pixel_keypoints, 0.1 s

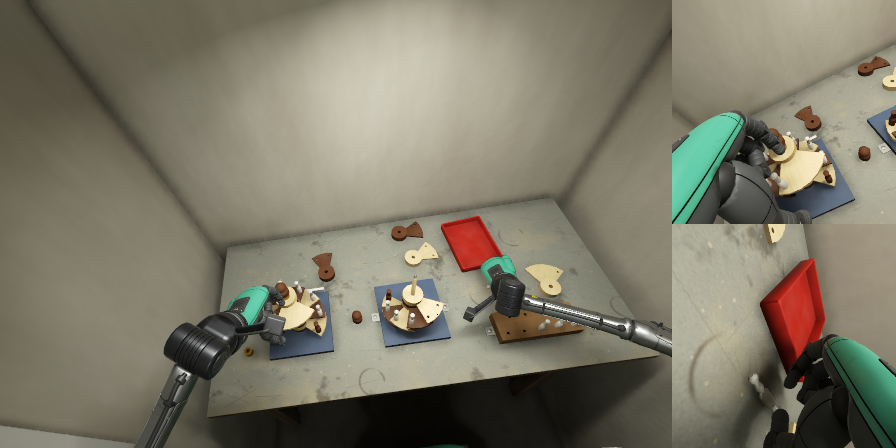R 459 155 915, 65 33 69, -28 -73 62, 12, tips 17 28 106, 17 66 108, 6 43 74, -10 40 66, -21 39 60. L -108 186 643, 37 54 75, 11 78 -62, 42, tips 15 -8 124, 15 -86 125, 6 -44 74, -10 -40 66, -22 -39 59. Base. Camera 1741, -12 -61 -79

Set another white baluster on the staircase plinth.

R648571515666595511658577516t500500500i500500500m500500499l500500500 L409606500444666497444617503t500500500i500500500m500500500r500500500l500500499 B500500500
